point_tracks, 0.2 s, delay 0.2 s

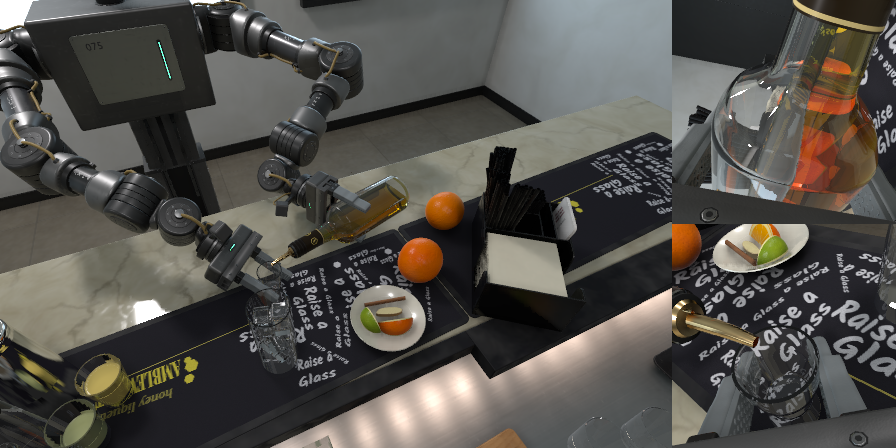R -104 111 699, 83 55 12, -35 67 -66, 39. L 49 -4 746, 82 46 -35, -5 66 75, 78. Camera 614, -1 -70 -71
0: (221.9, 248.3, 0.685)
1: (285.2, 271.4, 0.719)
2: (270.8, 296.3, 0.680)
10: (311.2, 194.2, 0.788)
11: (357.3, 236.7, 0.783)
12: (362.4, 203.6, 0.709)

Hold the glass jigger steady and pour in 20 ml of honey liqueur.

0: (221.4, 248.5, 0.685)
1: (283.6, 273.4, 0.716)
2: (271.6, 294.2, 0.683)
10: (309.3, 186.3, 0.771)
11: (359.9, 224.1, 0.762)
12: (358.9, 196.2, 0.690)
